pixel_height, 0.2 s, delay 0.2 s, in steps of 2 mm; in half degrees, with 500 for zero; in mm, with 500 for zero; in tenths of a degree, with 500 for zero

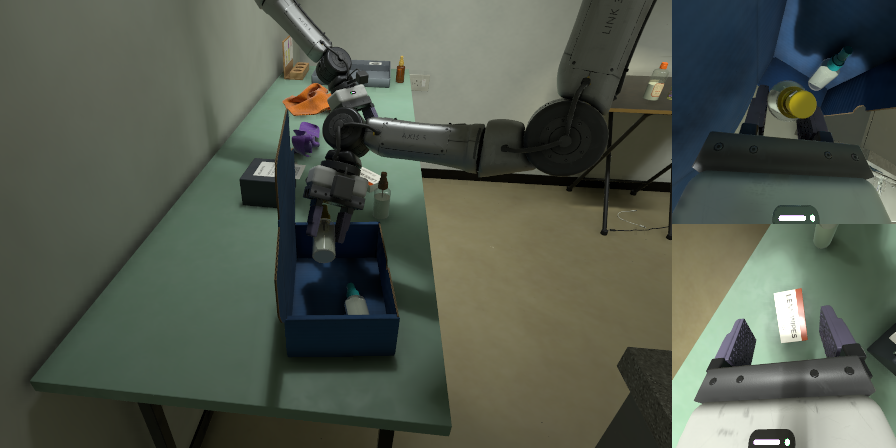R 69 409 1054, 42 77 -49, -76 0 -65, 80. L -13 416 596, -22 78 -59, 93 34 11, 37. Base. Camera 1355, 1 56 83, 100 -1 0

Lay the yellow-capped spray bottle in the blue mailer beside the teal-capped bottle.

R360127473 L322250464479512473499 B500500500
